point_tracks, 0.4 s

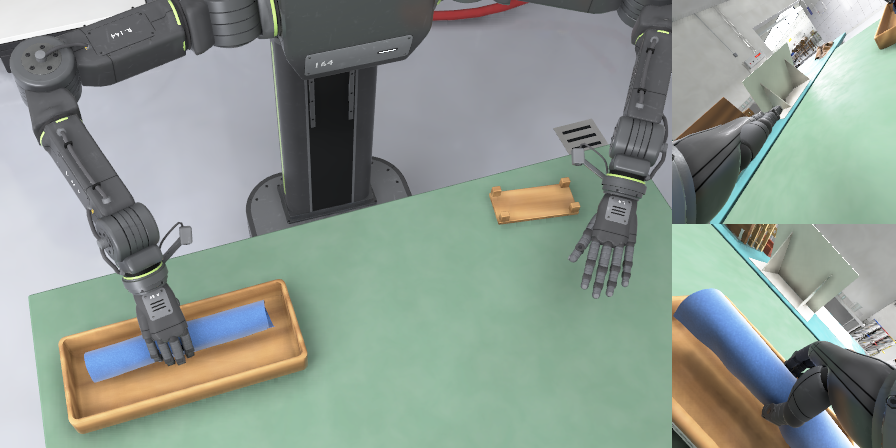R -240 179 1238, 1 58 82, 43 73 -53, 38, tips 14 13 105, 18 64 105, 3 63 105, -10 62 102, -24 59 92. L 404 62 1276, -9 77 64, 30 -59 75, 25, tips 47 -87 62, 22 -120 82, 4 -129 86, -15 -122 82, -33 -104 71. Base. Camera 1207, 0 -55 -83
0: (164.3, 300.6, 1.140)
1: (172.8, 324.4, 1.253)
2: (185.1, 354.9, 1.223)
3: (0.014, 0.013, 0.105)
4: (0.018, 0.064, 0.105)
5: (0.003, 0.063, 0.105)
6: (-0.010, 0.062, 0.102)
7: (-0.024, 0.059, 0.092)
10: (613.5, 202.8, 1.200)
11: (590.6, 253.2, 1.293)
12: (589.0, 270.8, 1.259)
13: (0.047, -0.087, 0.062)
14: (0.022, -0.120, 0.082)
15: (0.004, -0.129, 0.086)
16: (-0.015, -0.122, 0.082)
17: (-0.033, -0.104, 0.071)
base: (0.000, 0.000, 0.000)

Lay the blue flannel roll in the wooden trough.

0: (169.8, 315.9, 1.176)
1: (179.0, 341.4, 1.285)
2: (188.2, 363.6, 1.263)
3: (0.014, 0.038, 0.099)
4: (0.018, 0.050, 0.102)
5: (0.003, 0.056, 0.103)
6: (-0.010, 0.058, 0.101)
7: (-0.023, 0.058, 0.092)
10: (613.4, 202.7, 1.200)
11: (590.5, 253.2, 1.293)
12: (588.8, 270.7, 1.259)
13: (0.046, -0.088, 0.062)
